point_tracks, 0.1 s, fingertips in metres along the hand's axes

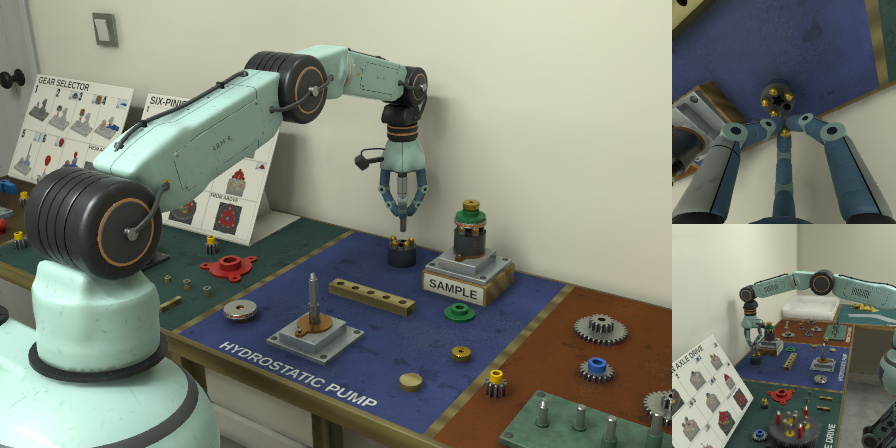R 134 -27 1505, 4 93 37, 10 -38 92, 7, tips 0 -10 146, 10 6 146, -12 7 146. Base. Camera 657, -3 -93 -38
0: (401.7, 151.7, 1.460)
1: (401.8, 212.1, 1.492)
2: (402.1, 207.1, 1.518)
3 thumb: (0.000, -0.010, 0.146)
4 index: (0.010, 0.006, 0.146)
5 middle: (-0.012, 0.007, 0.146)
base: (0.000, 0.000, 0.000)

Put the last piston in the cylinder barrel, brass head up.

0: (402.0, 157.3, 1.470)
1: (402.4, 216.3, 1.507)
2: (402.6, 212.6, 1.525)
3 thumb: (0.000, -0.001, 0.141)
4 index: (-0.002, 0.000, 0.139)
5 middle: (0.001, -0.001, 0.139)
